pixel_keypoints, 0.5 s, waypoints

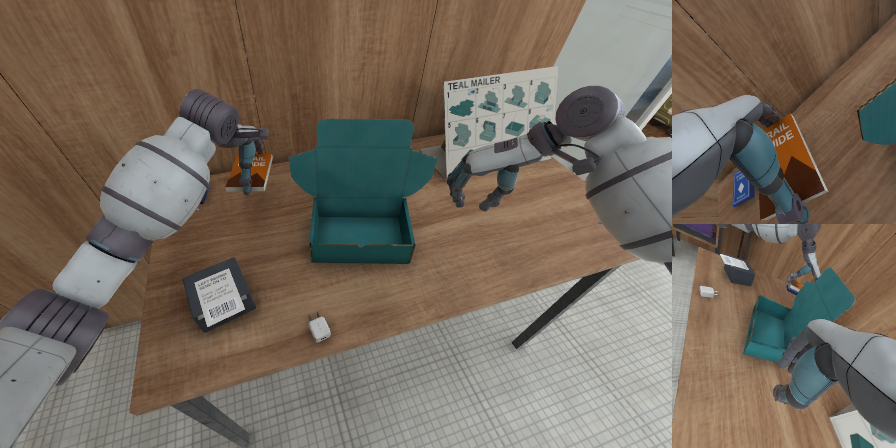R 311 -52 691, 0 67 74, -93 -27 23, 31, tips 21 32 153, 29 83 154, 6 84 155. L -229 -150 838, -1 66 75, 1 75 -66, 119, tips 22 27 145, 31 -139 149, 6 -139 151. Base. Head 2 48. Camera 1450, 0 -67 -74

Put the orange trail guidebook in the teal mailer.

R655399501645468502625461499t500500500 L402400398397487405428435410t497495501i500518506m500509502 B500500500
